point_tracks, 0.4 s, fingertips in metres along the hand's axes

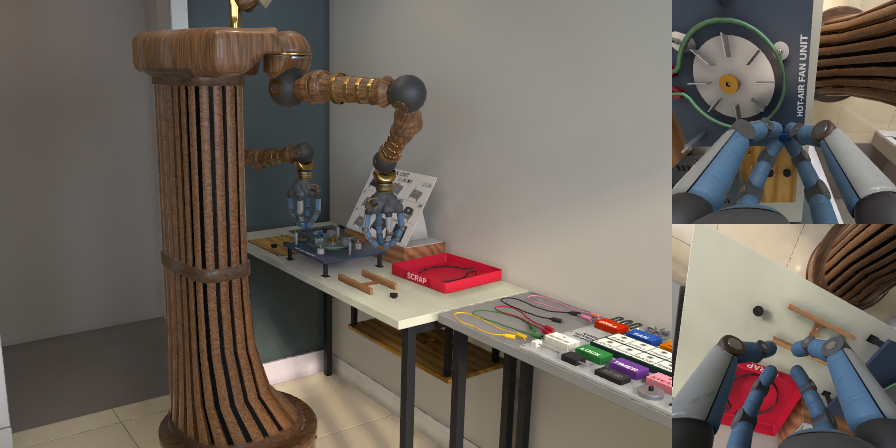R 165 63 2482, 0 98 22, -22 -22 95, 36, tips 0 -28 179, 27 0 178, 0 27 178, -28 0 179. L -127 -4 2847, -1 98 22, -23 21 -95, 10, tips 0 15 179, 16 0 179, 0 -15 179, -14 0 179. Base. Camera 789, 0 -98 -22
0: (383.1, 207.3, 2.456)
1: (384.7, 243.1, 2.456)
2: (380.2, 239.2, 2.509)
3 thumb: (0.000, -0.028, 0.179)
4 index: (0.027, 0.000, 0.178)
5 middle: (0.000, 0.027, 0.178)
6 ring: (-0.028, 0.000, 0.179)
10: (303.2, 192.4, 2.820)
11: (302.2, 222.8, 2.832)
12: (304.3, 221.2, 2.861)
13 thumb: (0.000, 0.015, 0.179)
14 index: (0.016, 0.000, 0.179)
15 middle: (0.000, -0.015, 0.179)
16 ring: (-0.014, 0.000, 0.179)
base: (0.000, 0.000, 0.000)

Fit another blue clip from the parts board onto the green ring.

0: (383.1, 207.4, 2.456)
1: (384.8, 243.2, 2.456)
2: (380.2, 239.3, 2.509)
3 thumb: (0.000, -0.028, 0.178)
4 index: (0.028, 0.000, 0.179)
5 middle: (0.000, 0.028, 0.179)
6 ring: (-0.028, 0.000, 0.178)
10: (317.0, 197.5, 2.745)
11: (316.5, 228.5, 2.761)
12: (317.8, 227.4, 2.780)
13 thumb: (0.000, 0.005, 0.173)
14 index: (0.002, -0.001, 0.172)
15 middle: (0.000, -0.002, 0.172)
16 ring: (-0.003, 0.001, 0.173)
